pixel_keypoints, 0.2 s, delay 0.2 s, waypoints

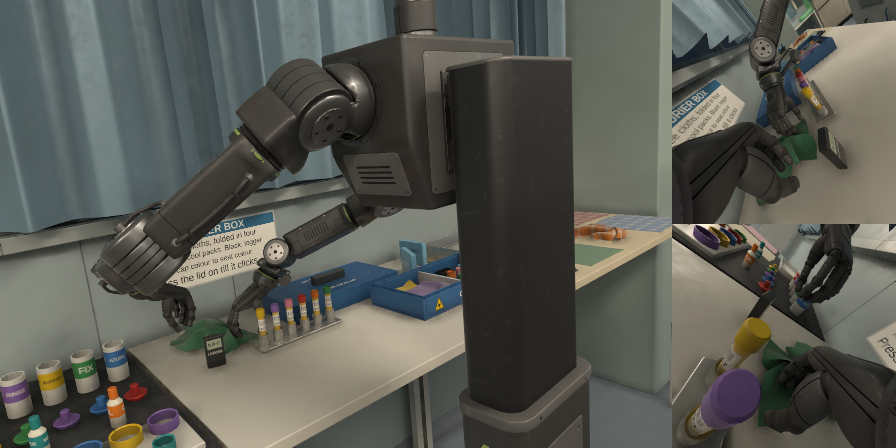R -207 258 1188, 9 98 18, -95 14 -26, 35, tips 12 16 105, 18 64 105, 3 63 105, -11 63 102, -23 65 92. L -330 217 1068, 16 95 27, -54 32 -78, 14, tips 13 -26 104, 18 -53 105, 4 -53 105, -10 -53 102, -23 -55 92. Base. Camera 473, -10 -98 -19

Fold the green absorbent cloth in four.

R407590501427657501401665500t500501500i500499500m500500500r500499500l500499500 L334575501340658498355645503t500500500i500500500m500500500r500500500l500500500 B499500500
